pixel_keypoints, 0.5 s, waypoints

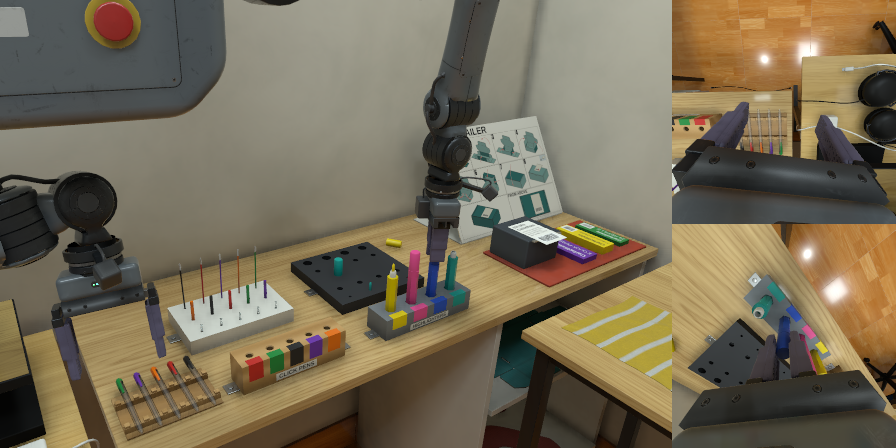R 196 56 1085, -3 92 40, 7 40 -91, 19. L -283 172 720, 13 97 22, -93 20 -32, 94. Base. Camera 624, 2 -91 -40

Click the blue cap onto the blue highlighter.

R603465503596545495598552511 L262565499235714498327678499 B500500500
